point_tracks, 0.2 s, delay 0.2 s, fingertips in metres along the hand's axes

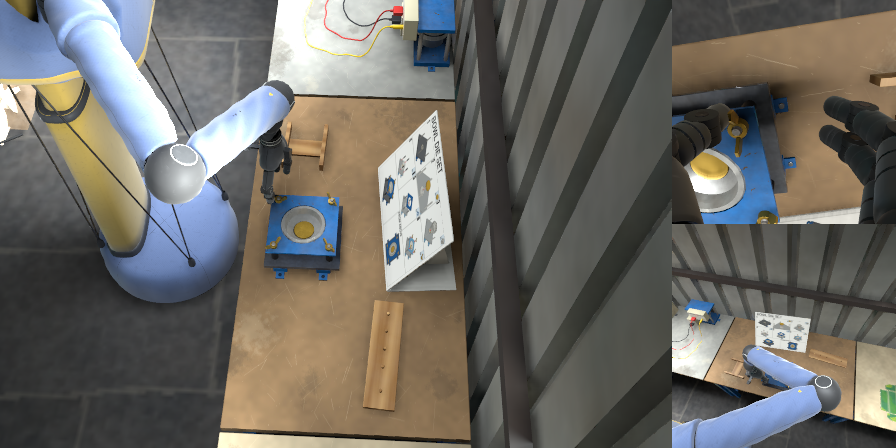R -168 -123 2089, 1 55 84, 25 -81 53, 86, tips 0 -61 176, 15 47 178, -15 47 178. Base. Camera 1811, -1 -54 -84
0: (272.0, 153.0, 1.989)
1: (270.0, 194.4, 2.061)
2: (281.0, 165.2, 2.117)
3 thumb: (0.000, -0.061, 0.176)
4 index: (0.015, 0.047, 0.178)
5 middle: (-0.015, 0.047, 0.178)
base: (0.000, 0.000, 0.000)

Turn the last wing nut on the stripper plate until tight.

0: (272.6, 151.2, 1.992)
1: (271.3, 190.2, 2.070)
2: (280.9, 165.2, 2.117)
3 thumb: (0.000, -0.036, 0.175)
